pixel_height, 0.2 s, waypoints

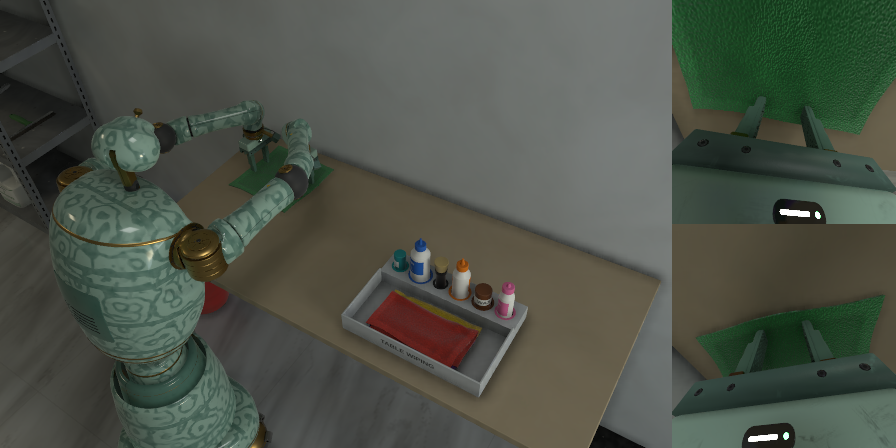R -211 1360 1592, 0 100 1, -63 1 -78, 50. L -370 1361 1720, -1 100 1, -64 0 -77, 50. Base. Camera 1379, -6 70 72, 100 8 0

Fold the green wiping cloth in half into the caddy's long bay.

R304185016500500500500 L259163016
